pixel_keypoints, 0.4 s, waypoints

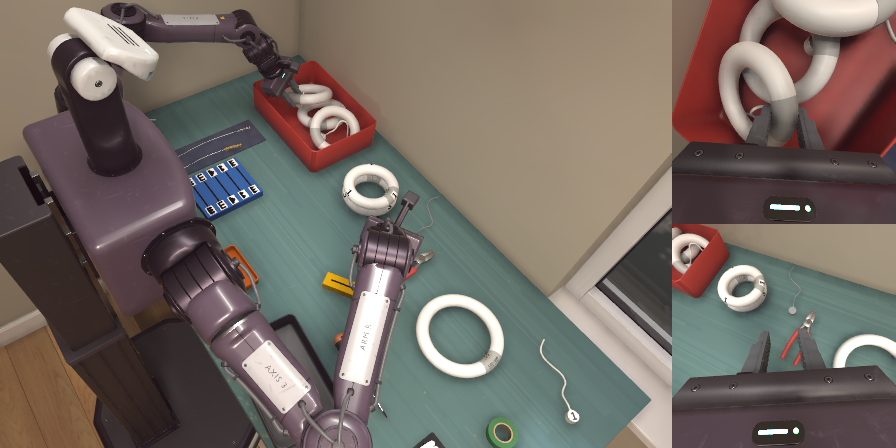R 129 17 1112, 23 -11 97, 90 39 -17, 34. L -122 -371 1569, 40 43 81, -47 85 -22, 29. Base. Camera 1134, 8 -58 -81

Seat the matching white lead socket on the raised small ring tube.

R553522501 L438272502453325500463299503 B500500500
